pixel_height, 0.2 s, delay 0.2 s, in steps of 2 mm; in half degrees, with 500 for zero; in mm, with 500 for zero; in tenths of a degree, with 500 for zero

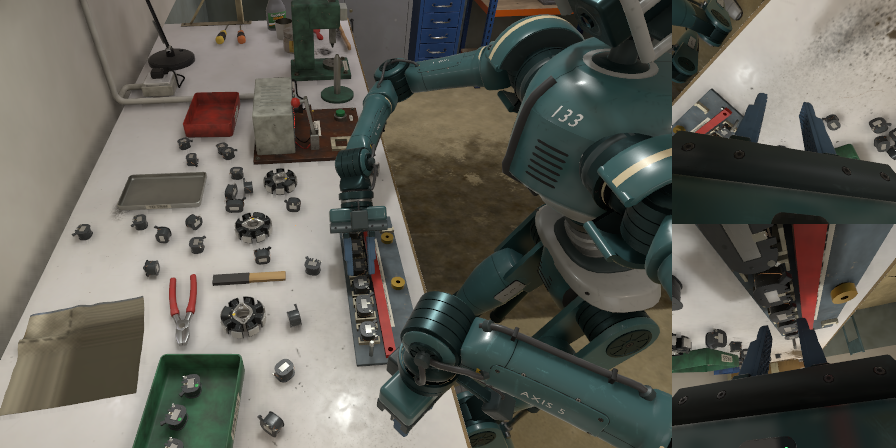R 45 713 660, 6 72 -69, 100 0 8, 31. L 100 618 313, 0 100 8, -72 5 -69, 40. Base. Camera 1568, 0 67 74, 100 1 0

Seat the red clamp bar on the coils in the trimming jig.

R362223450534500503495 L399359454540546516487 B500500500
